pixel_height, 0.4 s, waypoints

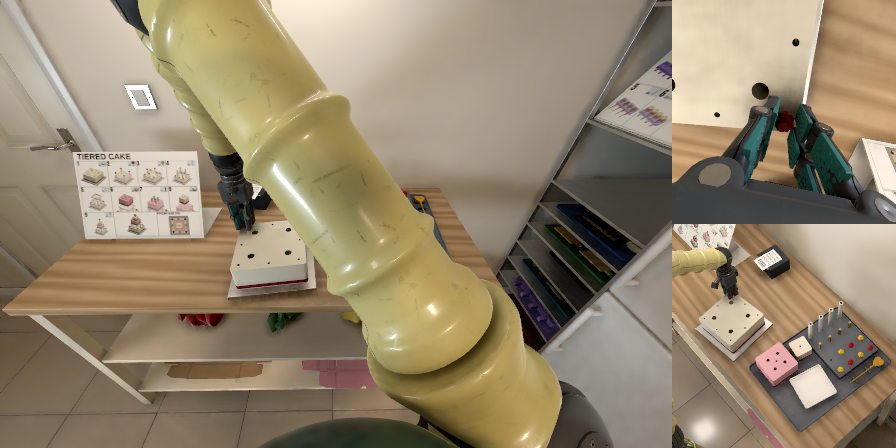R -288 498 645, 0 100 0, -100 0 7, 22. Base. Head -37 38. Camera 616, 0 62 78, 100 0 0

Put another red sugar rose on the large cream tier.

R244221114500500500515 B500500500 E501500
